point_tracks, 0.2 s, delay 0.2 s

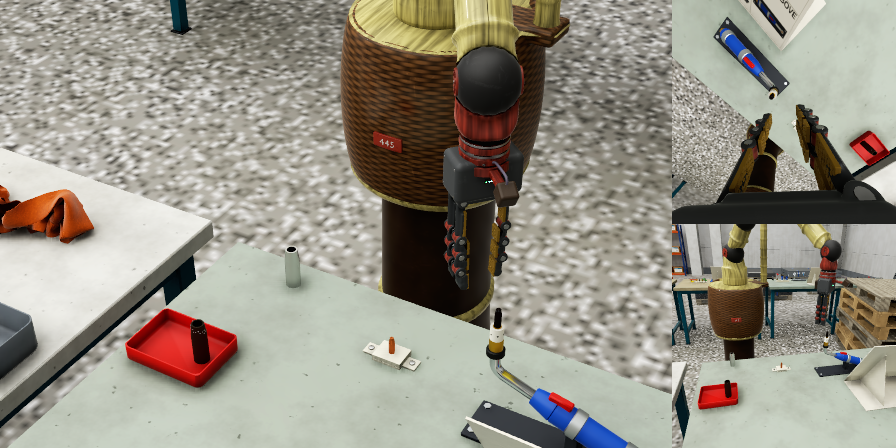R 190 54 1503, 3 81 58, -96 19 -22, 40. Base. Camera 1209, -3 -82 -58
0: (480.7, 189.0, 1.433)
1: (496.9, 258.9, 1.509)
2: (455.5, 267.6, 1.496)
base: (0.000, 0.000, 0.000)

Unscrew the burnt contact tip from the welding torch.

0: (502.1, 228.7, 1.457)
1: (517.3, 296.3, 1.532)
2: (476.4, 304.4, 1.520)
